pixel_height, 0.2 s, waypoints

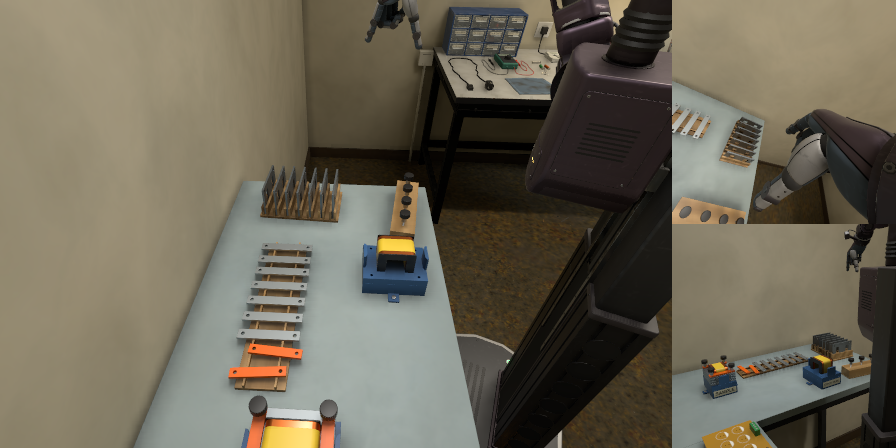R 108 208 763, 0 100 0, -91 0 42, 60, tips 13 -11 103, 13 88 104, 5 36 63, -8 33 56, -18 32 50. Base. Camera 662, 0 66 75, 100 -1 0

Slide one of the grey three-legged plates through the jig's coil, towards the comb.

R392039453500500500500t500500500i500501500m500500500r500500500l500500500 B500506503
